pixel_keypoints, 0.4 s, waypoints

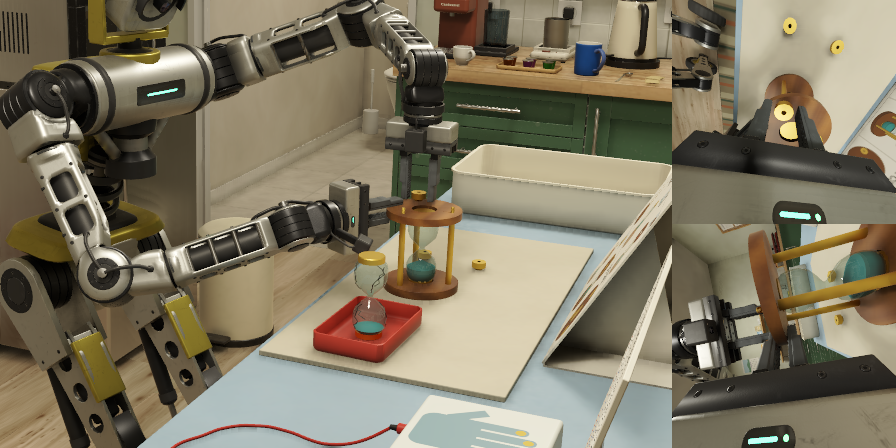R 96 -26 1848, 79 -16 60, -3 96 29, 12. L 138 -52 1867, -3 96 29, 93 13 -33, 34. Base. Camera 1451, 3 -96 -29

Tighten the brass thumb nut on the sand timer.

R500492500557466501556483499 L585346500588453505575452495 B500500500
